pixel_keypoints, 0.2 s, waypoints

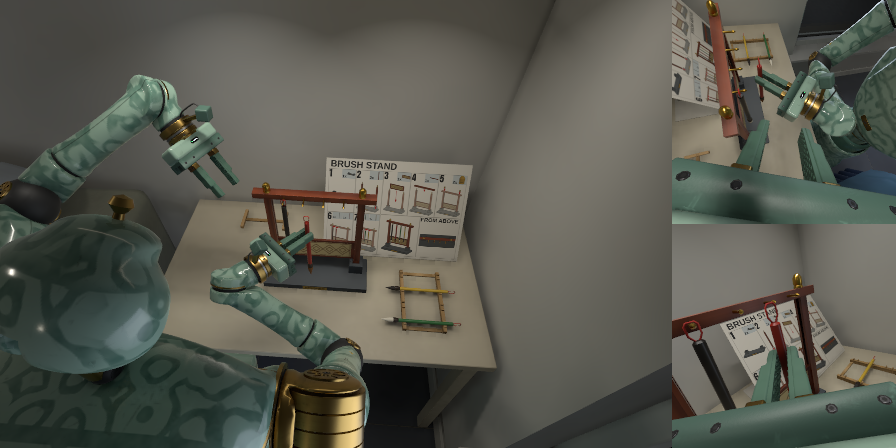R -72 27 837, 73 -50 46, 68 54 -50, 10. L -234 -82 743, 56 74 37, -48 65 -59, 36. Base. Camera 893, 2 -67 -74

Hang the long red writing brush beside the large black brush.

R425547507462502507467509514 L349371500 B500500500
